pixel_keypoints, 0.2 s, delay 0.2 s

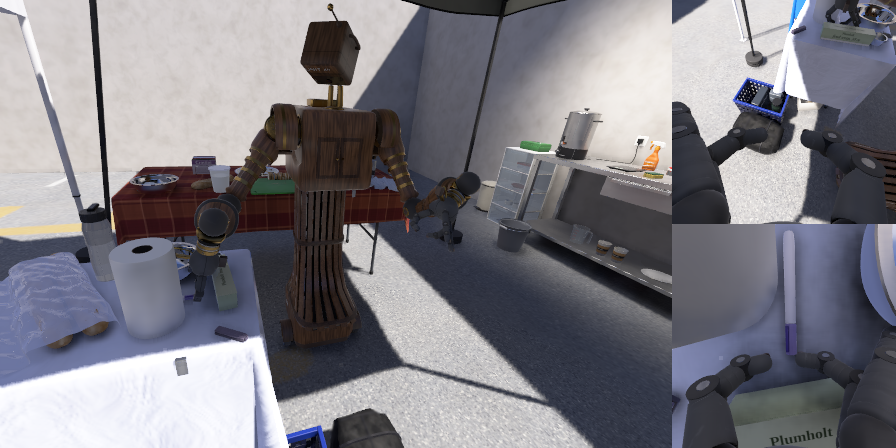R -405 201 886, -34 88 32, -35 -44 83, 24, tips 0 -22 129, 23 102 129, 0 20 130, -23 103 129. L 268 30 955, -70 70 -17, -54 -36 76, 34, tips 0 27 129, 23 -101 130, 0 -25 131, -23 -101 130. Camera 581, 6 -92 -39

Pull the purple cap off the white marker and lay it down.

R365556513360616512360600519t500500500i500500499m500500500r500500500 L608474500577508500590518500t500500500i500498499m500500501r500498499
